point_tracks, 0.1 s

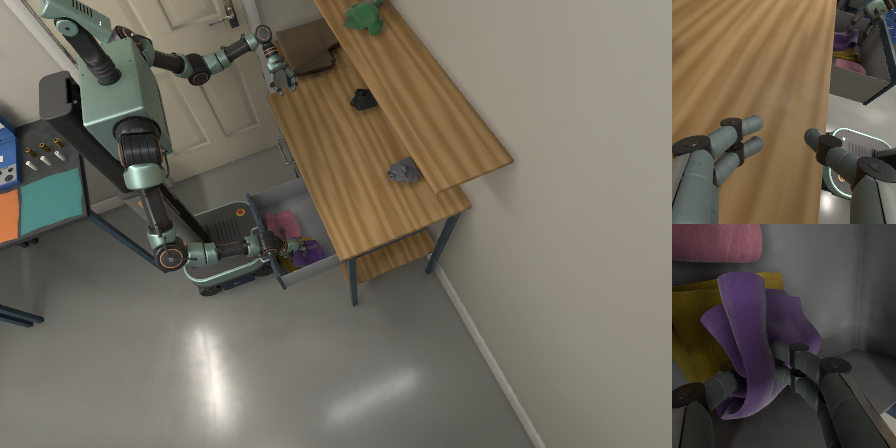R -131 109 1566, 48 18 86, 80 -50 -34, 12, tips 0 -34 145, 12 -5 144, -12 -5 144. L -212 -584 1682, 38 87 31, -83 47 -31, 39, tips 0 28 145, 12 -28 146, -12 -27 147. Base. Camera 2148, -6 -44 -90
0: (285.3, 246.2, 1.463)
1: (299.8, 251.8, 1.571)
2: (305.8, 248.1, 1.560)
3: (0.000, -0.034, 0.145)
4: (0.012, -0.005, 0.144)
5: (-0.012, -0.005, 0.144)
10: (274.5, 61.6, 1.646)
11: (280.5, 91.5, 1.674)
12: (292.2, 86.6, 1.691)
13: (0.000, 0.028, 0.145)
14: (0.012, -0.028, 0.146)
15: (-0.012, -0.027, 0.147)
base: (0.000, 0.000, 0.000)

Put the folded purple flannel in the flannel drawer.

0: (285.5, 246.4, 1.463)
1: (300.8, 251.5, 1.569)
2: (304.6, 249.2, 1.563)
3: (0.000, -0.031, 0.144)
4: (0.012, -0.006, 0.144)
5: (-0.012, -0.006, 0.143)
10: (274.5, 61.5, 1.645)
11: (280.5, 91.5, 1.673)
12: (292.1, 86.6, 1.691)
14: (0.012, -0.028, 0.147)
